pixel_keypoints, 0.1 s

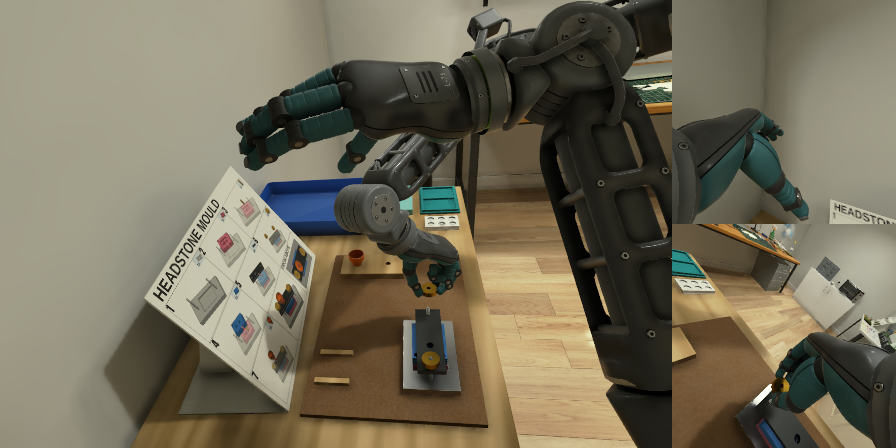R 164 110 727, 12 84 53, 96 -23 15, 20, tips 15 27 125, 24 62 125, 6 62 125, -10 43 56. L -27 -67 373, -70 42 58, 67 11 73, 96, tips 15 12 123, 21 -106 124, 4 -106 125, -13 -107 122. Camera 1435, -13 -84 -53

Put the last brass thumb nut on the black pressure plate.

R591519493584606494597600492t501511498i498495498m500495498r500500500 L576258500510407500416360501
